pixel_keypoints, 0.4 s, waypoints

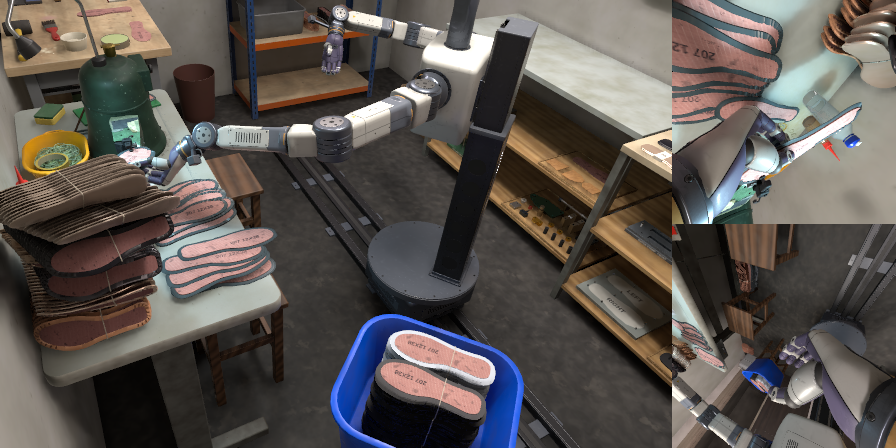R -32 -601 1912, -3 63 -77, -20 75 63, 46, tips 15 16 125, 21 77 126, 4 77 126, -13 78 122, -27 80 109. L -529 -142 1341, -99 -6 -14, 13 -82 -56, 0, tips 15 -36 124, 20 -51 125, 4 -51 124, -12 -48 122, -28 -49 110. Base. Camera 1706, 6 -76 -65

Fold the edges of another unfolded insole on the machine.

R492240500492247502489268498t500500500i500500500m500500500r500500499l500500500 L347422501302408508302418508t500488496i499509496m500500500r500502499l500499500 B500500500
